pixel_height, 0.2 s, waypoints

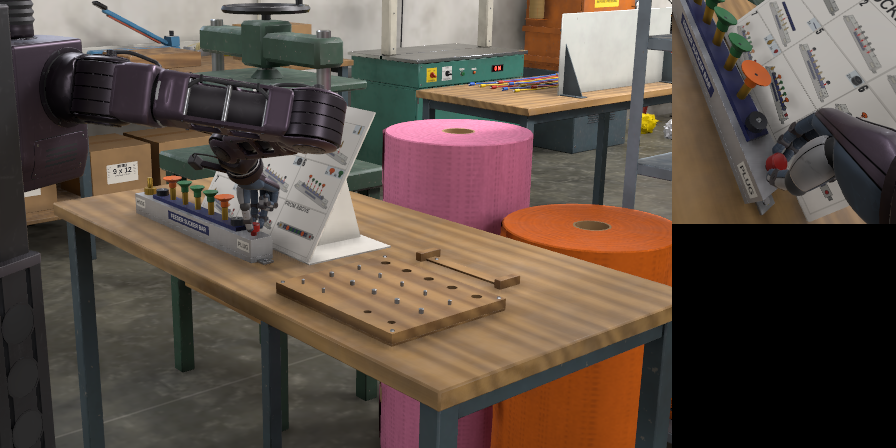R -151 484 1727, 1 100 2, 36 -2 93, 16, tips 12 24 104, 20 52 105, 5 52 106, -9 36 49, -18 34 44. Base. Camera 550, 0 27 96, 100 0 0

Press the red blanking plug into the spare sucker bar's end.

R253225062500500500485t502522492i498490496m500489495r500500499l500501499 B500500500
